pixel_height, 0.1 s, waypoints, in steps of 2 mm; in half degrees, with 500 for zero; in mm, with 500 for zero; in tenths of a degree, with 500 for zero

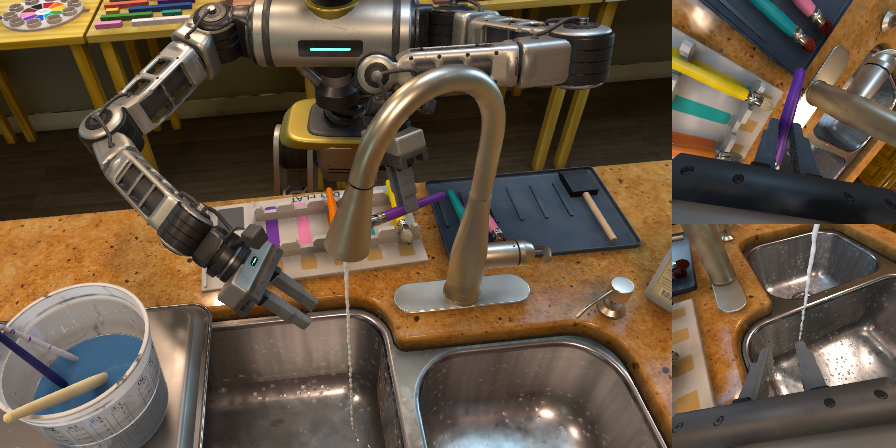R -72 666 487, 77 59 -26, -21 -16 -97, 30. L 88 599 643, 22 90 -37, 43 -43 -80, 15. Base. Camera 1626, -3 71 71, 100 4 0

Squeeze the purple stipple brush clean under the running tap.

R305309480500500500500 L392237510487541461485 B500500500
